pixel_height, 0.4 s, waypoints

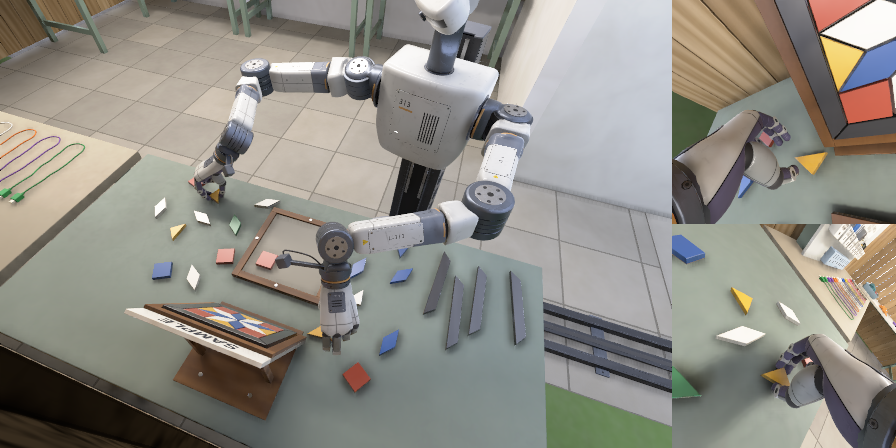R -356 771 728, 0 100 0, -99 0 -11, 21, tips 15 30 125, 24 66 126, 6 65 126, -10 40 66, -22 39 59. L 5 735 281, 0 100 -1, -10 1 100, 39, tips 15 -20 125, 24 -74 125, 6 -74 125, -10 -41 66, -21 -39 60. Base. Camera 786, 2 78 63, 100 -3 0

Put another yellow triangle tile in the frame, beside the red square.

R213190029500500500483t501512496i499494498m500493497r500500496l501501496 L330328049501526500499t500499499i500500500m500500500r499500500l500500500 B500500500
